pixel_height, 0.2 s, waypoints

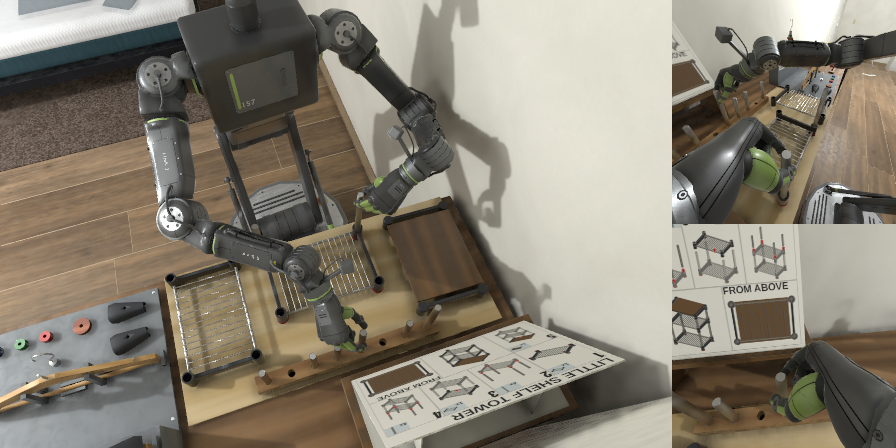R 50 1031 271, 63 77 -4, -6 0 -100, 17, tips 15 25 124, 16 70 125, 6 43 74, -10 41 66, -22 39 60. L 52 983 600, -57 78 28, 44 0 90, 4, tips 16 -32 124, 16 -58 126, 7 -45 63, -10 -43 56, -21 -40 53. Base. Camera 1208, -1 88 47, 100 1 0

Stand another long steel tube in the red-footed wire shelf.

R361334177500500500501t500500500i500500500m500500500r500500500l500500500 L359198225500500500496t501491497i501509497m500500500r500500500l501500500 B500500500
